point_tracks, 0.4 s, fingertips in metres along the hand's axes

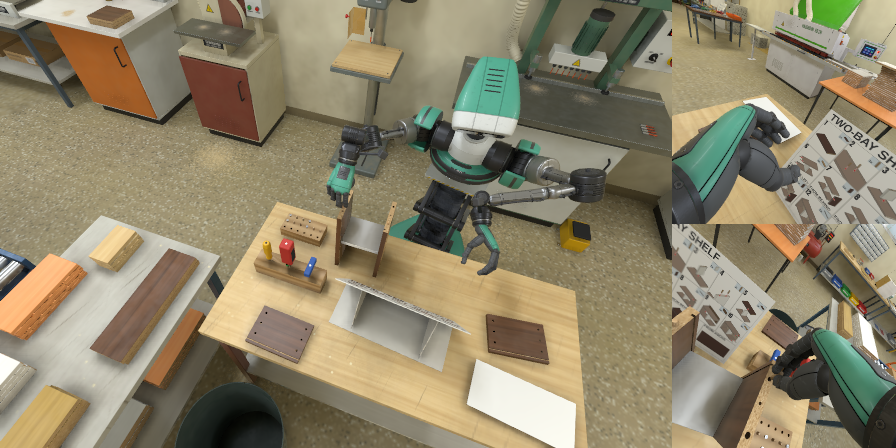R 26 -71 1129, -4 60 80, -34 75 -57, 0, tips 15 39 125, 24 52 125, 7 53 126, -10 41 62, -21 39 56. L 436 134 1084, -56 82 9, -70 -53 48, 42, tips 15 -18 124, 21 -75 126, 3 -75 125, -13 -76 122, -28 -78 109. Base. Camera 1209, 3 -60 -80
0: (345.1, 176.0, 1.033)
1: (343.9, 199.5, 1.135)
2: (341.9, 203.8, 1.123)
3 thumb: (0.015, 0.039, 0.125)
4 index: (0.024, 0.052, 0.125)
5 middle: (0.007, 0.053, 0.126)
6 ring: (-0.010, 0.041, 0.062)
7 little: (-0.021, 0.039, 0.056)
10: (494.6, 234.1, 1.073)
11: (463.3, 259.3, 1.099)
12: (480.7, 270.8, 1.069)
13 thumb: (0.015, -0.018, 0.124)
14 index: (0.021, -0.075, 0.126)
15 middle: (0.003, -0.075, 0.125)
16 ring: (-0.013, -0.076, 0.122)
17 little: (-0.028, -0.078, 0.109)
base: (0.000, 0.000, 0.000)

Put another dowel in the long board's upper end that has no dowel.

0: (344.7, 177.3, 1.046)
1: (343.2, 201.6, 1.145)
2: (341.2, 205.7, 1.133)
3 thumb: (0.015, 0.043, 0.124)
4 index: (0.023, 0.051, 0.125)
5 middle: (0.006, 0.050, 0.125)
7 little: (-0.021, 0.039, 0.057)
10: (494.5, 234.1, 1.073)
11: (463.1, 259.3, 1.099)
12: (480.6, 270.8, 1.069)
13 thumb: (0.015, -0.017, 0.124)
14 index: (0.021, -0.075, 0.125)
15 middle: (0.004, -0.076, 0.126)
16 ring: (-0.013, -0.075, 0.122)
